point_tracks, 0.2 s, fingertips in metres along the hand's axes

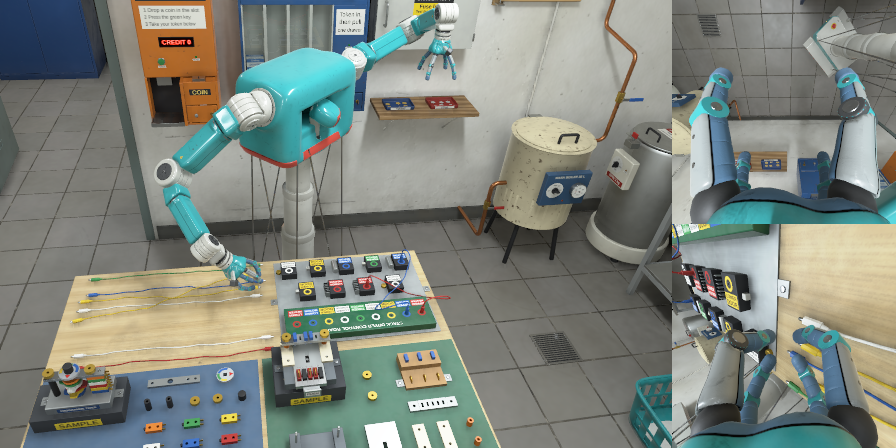R -265 184 1737, 61 53 59, -70 2 71, 30, tips 0 -22 123, 22 0 123, 0 22 123, -22 0 123. L 380 -574 2005, -4 80 60, -59 47 -66, 126, tips 0 73 123, 73 0 123, 0 -73 123, -73 0 123. Base. Camera 1267, 4 -80 -60
0: (227.2, 261.7, 1.665)
1: (258.6, 279.9, 1.719)
2: (249.4, 279.0, 1.754)
3 thumb: (0.000, -0.022, 0.123)
4 index: (0.022, 0.000, 0.123)
5 middle: (0.000, 0.022, 0.123)
6 ring: (-0.022, 0.000, 0.123)
10: (441.0, 38.9, 1.932)
11: (426.6, 76.4, 1.956)
12: (444.4, 65.6, 2.053)
13 thumb: (0.000, 0.073, 0.123)
14 index: (0.073, 0.000, 0.123)
15 middle: (0.000, -0.073, 0.123)
16 ring: (-0.073, 0.000, 0.123)
base: (0.000, 0.000, 0.000)

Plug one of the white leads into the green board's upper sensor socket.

0: (227.9, 272.0, 1.674)
1: (259.1, 289.8, 1.728)
2: (250.1, 288.7, 1.763)
4 index: (0.021, 0.000, 0.124)
6 ring: (-0.021, 0.000, 0.123)
10: (440.9, 38.9, 1.932)
11: (426.6, 76.4, 1.956)
12: (444.4, 65.6, 2.053)
